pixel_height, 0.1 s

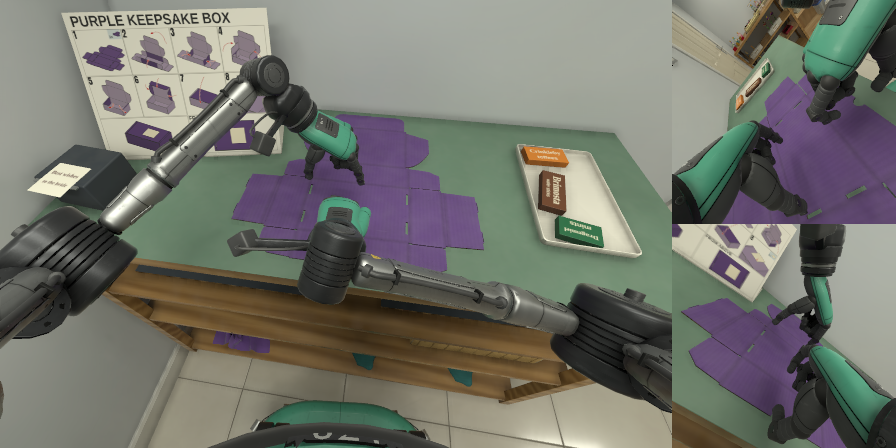R -7 417 285, 1 98 20, 13 -20 97, 32, tips 16 15 108, 16 80 109, 6 43 75, -9 40 66, -21 39 60. L -3 397 421, 0 99 17, -99 -3 14, 61, tips 15 5 124, 15 -99 126, 6 -44 74, -10 -40 66, -22 -39 60. Base. Head 3 47. Camera 470, 0 79 61, 100 0 0

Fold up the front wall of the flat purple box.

R331241053501502500501t500500500m500500500r500501500l500500500 L337177073501502500500t500500500i500500500m500500500r500500500l500500500 B500500500 E501500
